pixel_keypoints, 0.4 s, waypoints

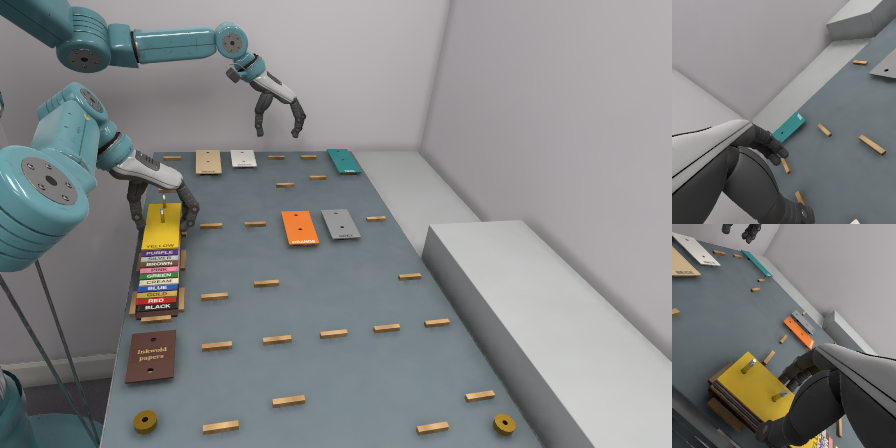R -299 -4 820, -11 85 51, 96 -5 27, 54, tips 16 13 125, 22 81 127, 4 81 126. L -136 -217 1113, -10 85 52, -97 4 -25, 66, tips 15 -6 124, 21 -87 126, 4 -87 126. Base. Camera 512, 10 -85 -52

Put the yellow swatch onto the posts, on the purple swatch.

R321400500301497499351494502t500495500i500505499m500505499 L467293518446367518482367518t500500501 B500500500
